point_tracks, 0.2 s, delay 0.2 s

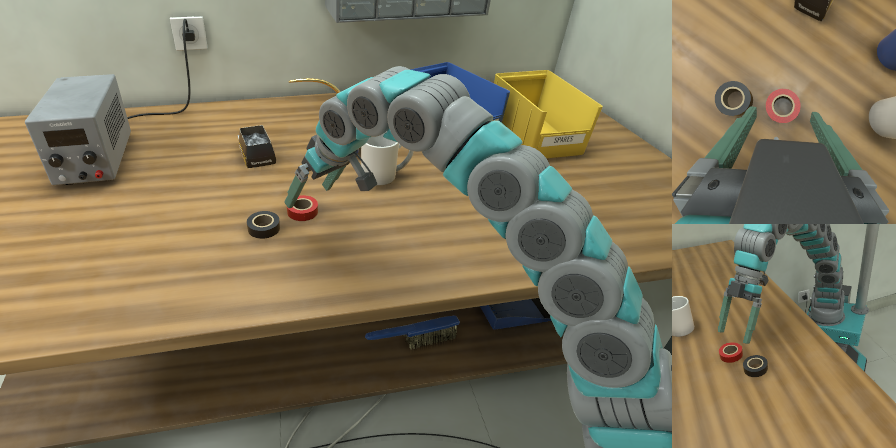R -51 -60 912, -33 45 83, 76 -40 52, 80. Camera 1328, 0 -79 -61
0: (328.4, 155.6, 0.813)
1: (287.3, 201.2, 0.886)
2: (328.6, 182.2, 0.938)

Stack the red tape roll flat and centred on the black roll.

0: (320.4, 164.8, 0.840)
1: (281.1, 208.5, 0.913)
2: (321.3, 189.4, 0.965)
